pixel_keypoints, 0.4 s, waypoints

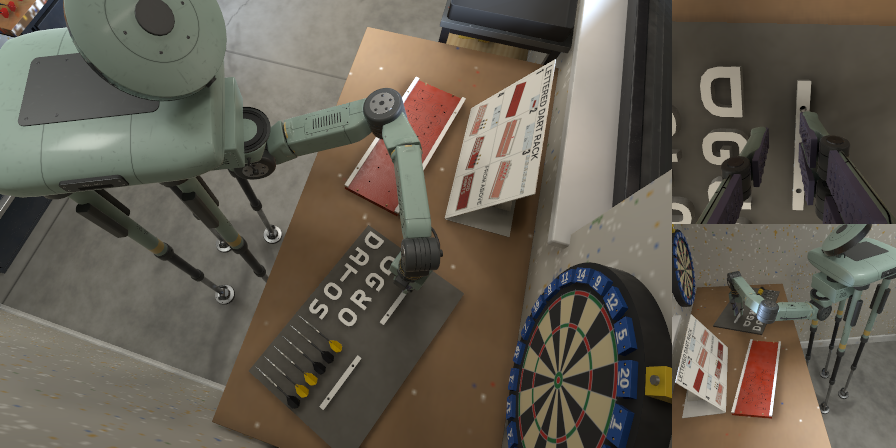R 178 150 1029, 3 36 93, 79 57 -24, 24. Base. Camera 1096, -3 -37 -93

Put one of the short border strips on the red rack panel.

R569595504555602503569617503 B500500500
